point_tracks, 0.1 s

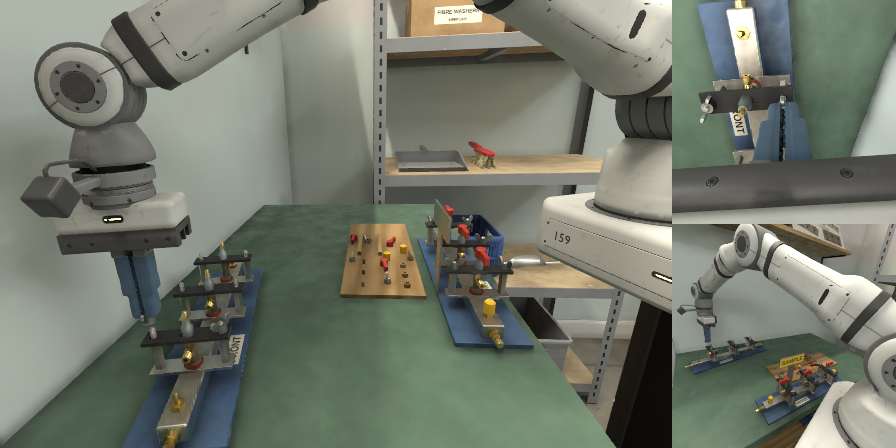R -212 89 391, 3 95 31, -99 7 -10, 2. Base. Camera 320, -3 -95 -31
0: (120.7, 198.5, 0.354)
1: (155.2, 302.4, 0.392)
2: (134.2, 304.2, 0.390)
base: (0.000, 0.000, 0.000)

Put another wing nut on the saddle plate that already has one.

0: (121.6, 201.9, 0.354)
1: (155.0, 305.4, 0.393)
2: (136.2, 307.0, 0.391)
